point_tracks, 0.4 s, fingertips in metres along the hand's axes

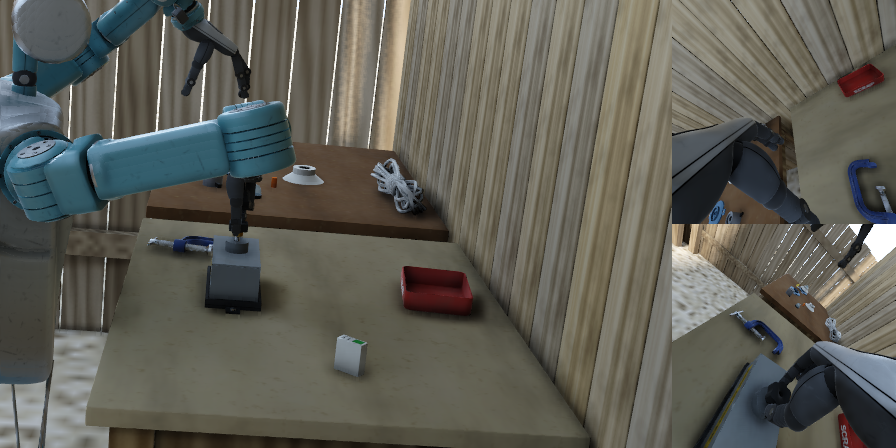R -167 0 1928, -11 96 26, 9 -25 96, 17, tips 15 24 124, 15 68 125, 7 45 63. L -231 -255 2143, -11 96 25, -89 2 -46, 96, tips 15 12 123, 21 -106 124, 4 -106 125. Camera 1511, 11 -96 -25
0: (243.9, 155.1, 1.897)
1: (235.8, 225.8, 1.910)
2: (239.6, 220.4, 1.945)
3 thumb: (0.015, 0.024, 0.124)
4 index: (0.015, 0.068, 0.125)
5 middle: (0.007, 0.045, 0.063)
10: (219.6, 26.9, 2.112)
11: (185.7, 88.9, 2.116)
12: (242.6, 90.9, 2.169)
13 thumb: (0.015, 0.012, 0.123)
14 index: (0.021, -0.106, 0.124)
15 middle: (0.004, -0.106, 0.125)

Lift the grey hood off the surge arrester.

0: (250.8, 143.9, 1.867)
1: (242.9, 214.8, 1.887)
2: (246.3, 212.0, 1.907)
3 thumb: (0.016, 0.036, 0.121)
4 index: (0.017, 0.057, 0.122)
10: (224.2, 47.4, 2.070)
11: (189.0, 110.4, 2.077)
12: (248.4, 112.6, 2.123)
